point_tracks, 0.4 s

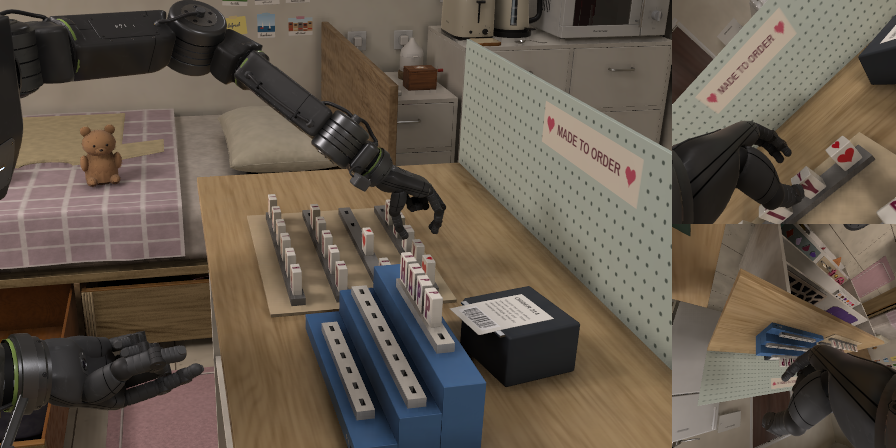R -133 121 754, 96 -27 2, 9 39 92, 29, tips 12 11 104, 12 68 105, 5 37 62, -9 34 56, -18 33 50. L 134 8 1410, 18 89 41, -97 24 -9, 36, tips 13 -15 104, 20 -63 105, 5 -63 105, -8 -34 55, -18 -33 50. Base. Camera 627, 1 -92 -38
0: (47.1, 401.8, 0.751)
1: (173.9, 356.0, 0.731)
2: (188.0, 369.6, 0.776)
3: (0.012, 0.011, 0.104)
4: (0.012, 0.068, 0.105)
5: (0.005, 0.037, 0.062)
6: (-0.009, 0.034, 0.056)
7: (-0.018, 0.033, 0.050)
10: (406.9, 159.8, 1.361)
11: (401.4, 232.2, 1.407)
12: (434.3, 224.0, 1.412)
13: (0.013, -0.015, 0.104)
14: (0.020, -0.063, 0.105)
15: (0.005, -0.063, 0.105)
16: (-0.008, -0.034, 0.055)
17: (-0.018, -0.033, 0.050)
base: (0.000, 0.000, 0.000)

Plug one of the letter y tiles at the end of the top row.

0: (47.2, 401.9, 0.751)
1: (173.9, 356.1, 0.731)
2: (188.1, 369.7, 0.776)
4: (0.013, 0.068, 0.105)
6: (-0.009, 0.034, 0.055)
10: (406.9, 163.9, 1.362)
11: (402.2, 236.0, 1.408)
12: (433.4, 228.2, 1.413)
13: (0.013, -0.018, 0.104)
14: (0.020, -0.060, 0.105)
15: (0.005, -0.061, 0.105)
